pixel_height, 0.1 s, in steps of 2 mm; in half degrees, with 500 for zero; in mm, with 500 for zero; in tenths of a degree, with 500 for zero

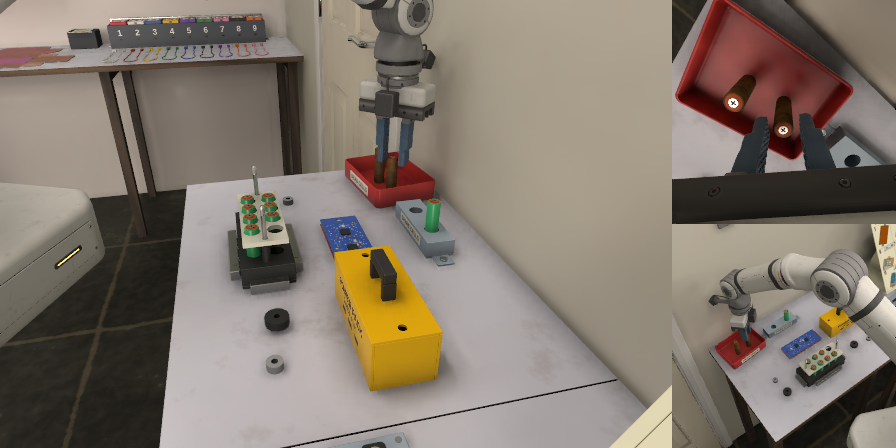R 93 291 758, -1 100 0, 85 1 -53, 28. Base. Camera 1182, 0 49 87, 100 1 0

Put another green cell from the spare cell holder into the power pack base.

R392155446 B500500500
